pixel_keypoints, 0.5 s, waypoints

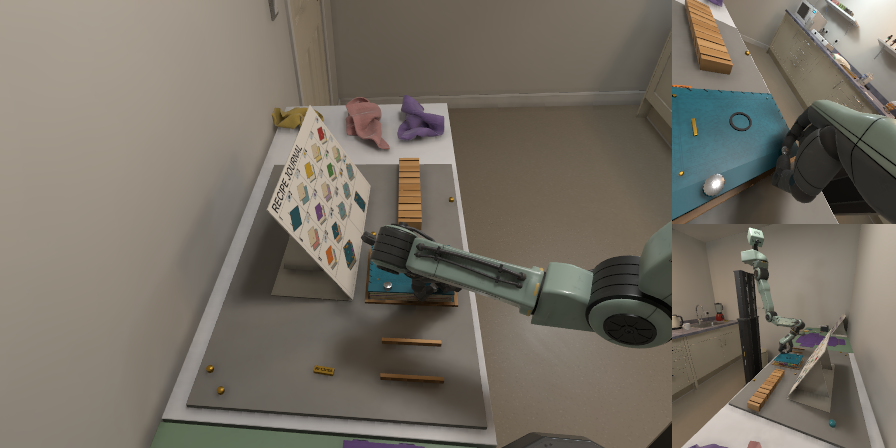R 217 145 967, 11 73 68, 83 -44 34, 4, tips 22 39 128, 24 70 130, 8 54 76, -13 51 67. Base. Camera 817, -8 -74 -67

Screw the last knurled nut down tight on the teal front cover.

R601542500593603498603593501t500494500i499506500m500500500r500500500
